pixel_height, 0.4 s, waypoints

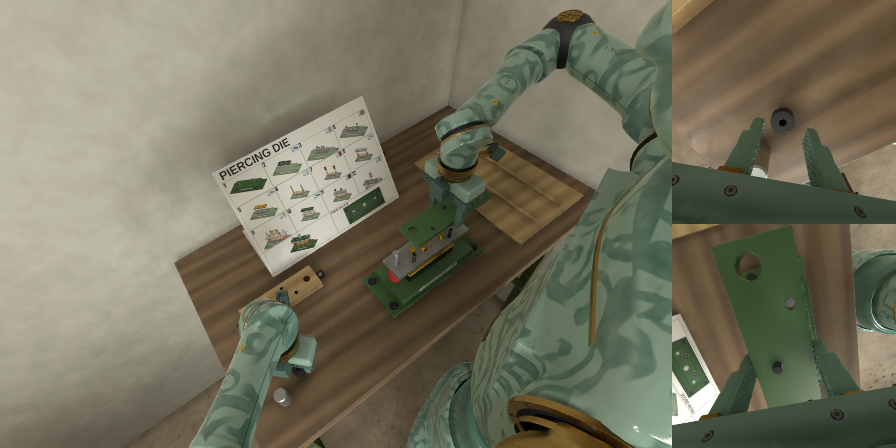R 164 603 474, 0 100 1, 56 1 -83, 58. L -169 731 210, 0 100 0, 98 0 -18, 42. Base. Camera 779, -9 79 61, 99 12 0

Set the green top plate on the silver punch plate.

R440235163499504500490 L295364047500500500500 B500500500
